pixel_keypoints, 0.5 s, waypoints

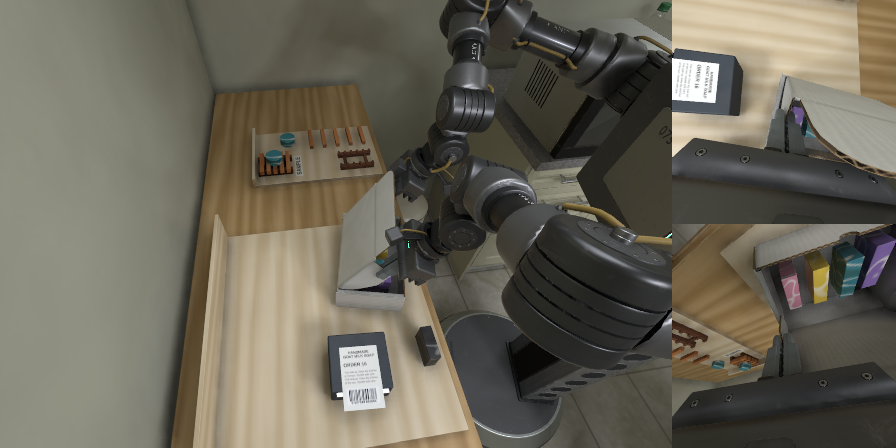R 116 -63 823, -52 48 70, -12 77 -62, 2. L 97 98 696, -52 49 70, 5 -80 60, 2. Base. Camera 1680, 1 -61 -79

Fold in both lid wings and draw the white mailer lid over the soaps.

R594440543552468520552475526 L603553552553573525553583531 B500500500
